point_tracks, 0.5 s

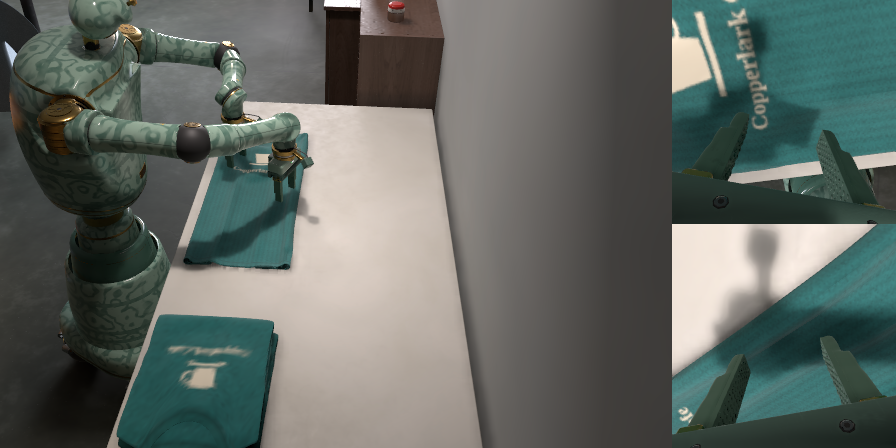R -145 -96 1829, -3 78 63, -43 56 -71, 64. L -304 -203 1949, -2 76 64, -42 58 -70, 61. Base. Camera 1168, 2 -77 -64
0: (283.6, 154.3, 1.754)
1: (291.6, 182.0, 1.859)
2: (277.3, 197.3, 1.800)
10: (232.6, 122.8, 1.871)
11: (228.6, 163.5, 1.920)
12: (242.7, 150.1, 1.977)
base: (0.000, 0.000, 0.000)

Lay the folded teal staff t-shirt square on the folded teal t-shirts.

0: (282.3, 148.9, 1.800)
1: (286.9, 175.1, 1.910)
2: (279.7, 192.3, 1.842)
10: (221.7, 135.6, 1.841)
11: (221.1, 177.8, 1.886)
12: (229.6, 161.6, 1.951)
base: (0.000, 0.000, 0.001)
